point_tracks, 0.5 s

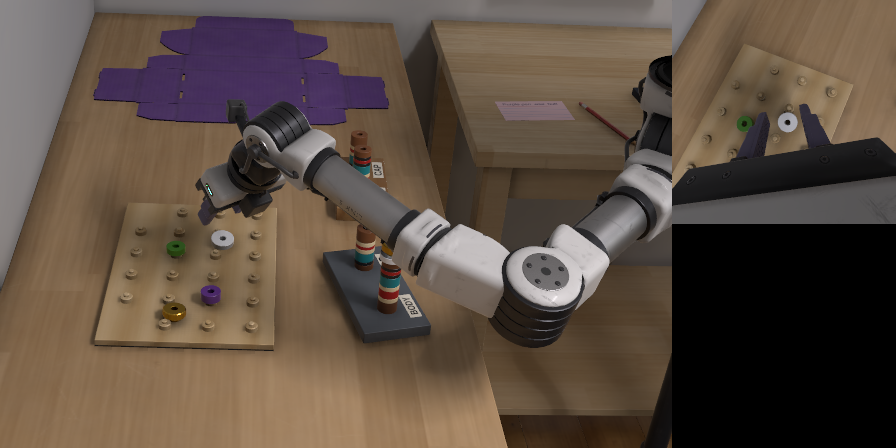R -157 -20 1537, -38 39 84, 79 -32 52, 41. Base. Camera 866, 6 -85 -52
0: (248.9, 170.9, 1.437)
1: (201.8, 215.6, 1.521)
2: (239.6, 201.5, 1.553)
base: (0.000, 0.000, 0.000)

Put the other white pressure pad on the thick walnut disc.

0: (247.5, 192.0, 1.454)
1: (202.5, 235.8, 1.539)
2: (239.8, 220.9, 1.570)
